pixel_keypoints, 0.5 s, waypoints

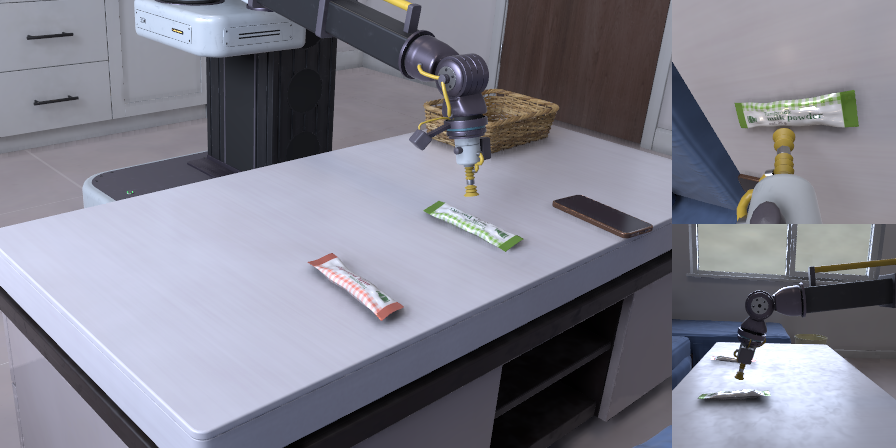R 222 -47 1309, 12 97 21, -67 -8 74, 40. Camera 528, 5 -92 -40

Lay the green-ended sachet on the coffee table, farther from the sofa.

R643385491649497509621481506
